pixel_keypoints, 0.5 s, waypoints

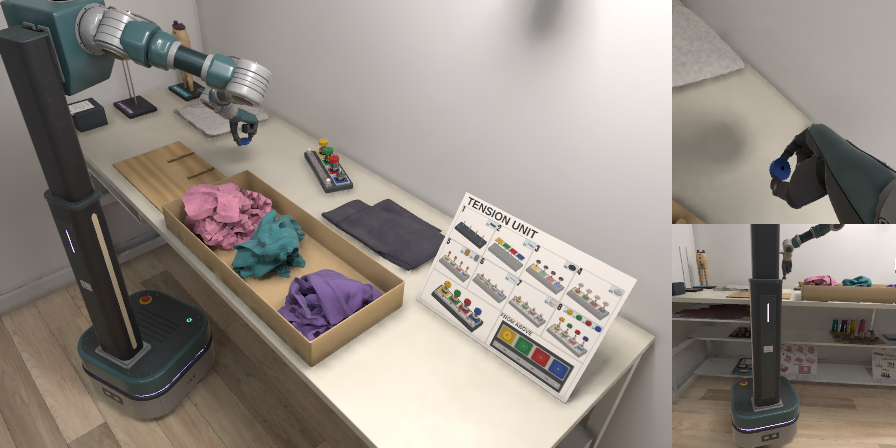R -306 -281 1893, 0 80 60, 69 -43 58, 15, tips 15 27 124, 15 68 125, 7 45 63, -10 42 56, -22 41 51. Base. Camera 1827, 0 -80 -60

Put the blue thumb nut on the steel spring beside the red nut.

R462338471461389474466386470t501517496i502482495m500499500r499500500l501499501 B500500500
